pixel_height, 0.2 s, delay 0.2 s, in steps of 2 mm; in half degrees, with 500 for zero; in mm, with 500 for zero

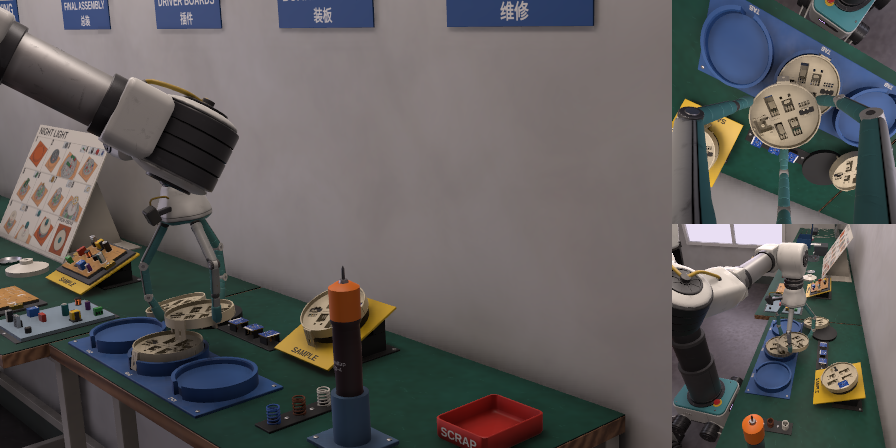R -243 481 1529, 7 100 -3, -56 6 83, 104, tips 0 -58 199, 52 30 200, -51 29 200. Camera 1344, -1 23 97, 100 6 0

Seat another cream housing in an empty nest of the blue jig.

R208332430504548506485t500512499i484490499m516491499
